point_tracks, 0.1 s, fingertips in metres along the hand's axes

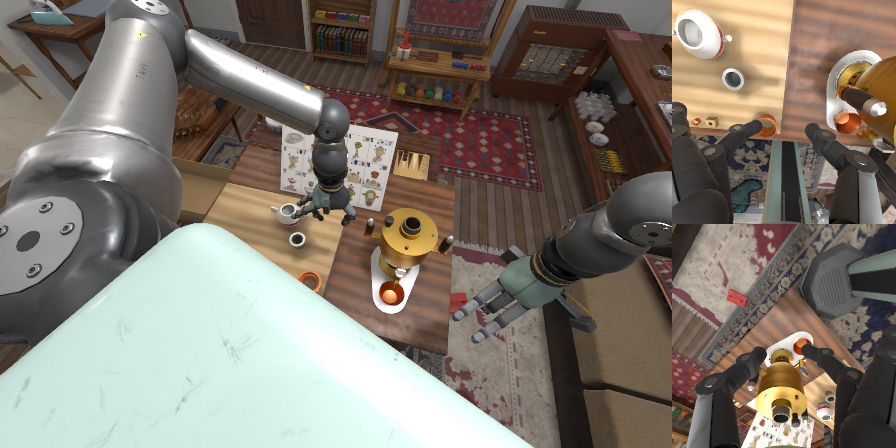R 326 148 534, 0 53 85, -82 48 -30, 40, tips 0 -30 145, 23 103 129, 0 28 147, -23 102 129. L -10 -13 744, 1 53 85, 97 20 -14, 49, tips 0 34 145, 23 -102 129, 0 -33 146, -23 -103 129. Base. Head 35 58. Camera 872, 0 -53 -85
0: (536.7, 274.9, 0.432)
1: (507.4, 288.7, 0.543)
2: (488.3, 305.5, 0.525)
3 thumb: (0.000, -0.030, 0.145)
4 index: (0.023, 0.103, 0.129)
5 middle: (0.000, 0.028, 0.147)
6 ring: (-0.023, 0.102, 0.129)
10: (330.5, 191.0, 0.642)
11: (343.6, 220.7, 0.739)
12: (319.5, 215.7, 0.748)
13 thumb: (0.000, 0.034, 0.145)
14 index: (0.023, -0.102, 0.129)
15 middle: (0.000, -0.033, 0.146)
16 ring: (-0.023, -0.103, 0.129)
base: (0.000, 0.000, 0.000)
head: (0.610, 1.013)

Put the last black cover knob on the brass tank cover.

0: (536.8, 274.7, 0.432)
1: (507.6, 288.4, 0.543)
2: (488.2, 305.5, 0.524)
4 index: (0.023, 0.102, 0.129)
5 middle: (0.000, 0.028, 0.146)
10: (311.9, 193.2, 0.655)
11: (327.6, 219.2, 0.757)
12: (303.0, 220.3, 0.756)
16 ring: (-0.023, -0.102, 0.129)
